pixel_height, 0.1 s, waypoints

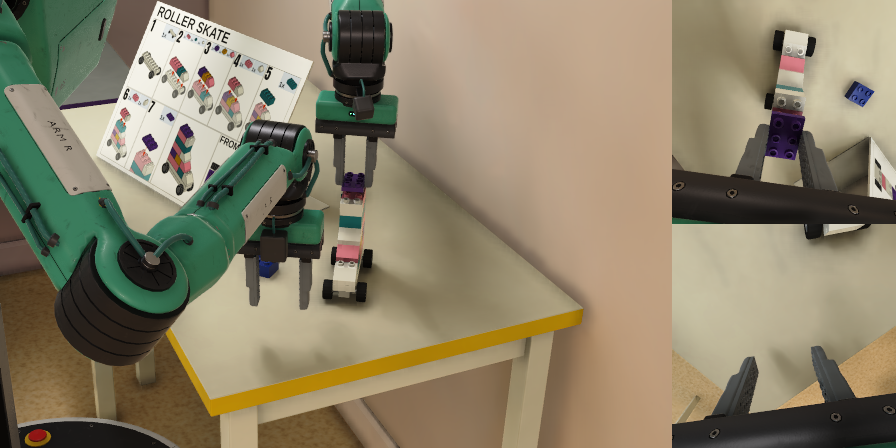R -55 728 1177, 1 100 1, 99 -1 -11, 54. L 43 645 1376, 0 100 1, -99 0 12, 30. Base. Camera 799, 1 47 89, 100 -3 0

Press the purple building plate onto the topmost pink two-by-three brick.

R278295072500501500500 L353176153500500500470 B500500500
